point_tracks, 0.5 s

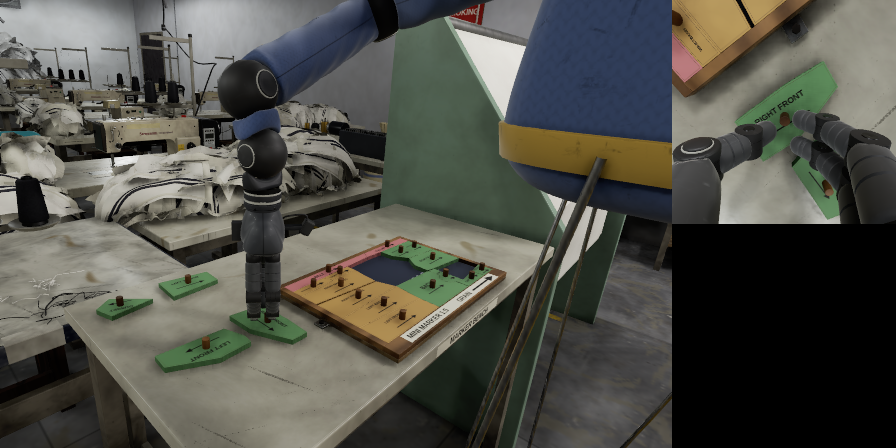R -128 139 729, -6 94 33, 17 34 -93, 15, tips 0 -19 176, 15 18 178, -15 18 178. Base. Camera 427, 5 -94 -33
0: (261.9, 238.9, 0.689)
1: (262.1, 297.6, 0.745)
2: (262.2, 307.8, 0.713)
3: (0.000, -0.019, 0.176)
4: (0.015, 0.018, 0.178)
5: (-0.015, 0.018, 0.178)
base: (0.000, 0.000, 0.000)

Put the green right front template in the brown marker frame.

0: (261.9, 245.9, 0.693)
1: (261.9, 304.7, 0.746)
2: (262.1, 313.3, 0.720)
3: (0.000, -0.015, 0.177)
4: (0.015, 0.013, 0.178)
5: (-0.015, 0.014, 0.178)
